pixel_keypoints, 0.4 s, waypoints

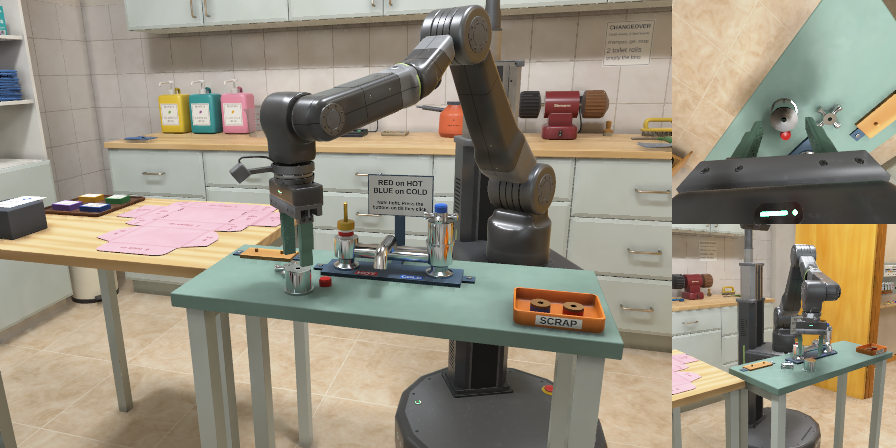R -64 48 896, 3 96 27, -46 -23 86, 60. Camera 1175, -3 -96 -27

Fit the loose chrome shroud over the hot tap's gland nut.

R458463510472577510453557509
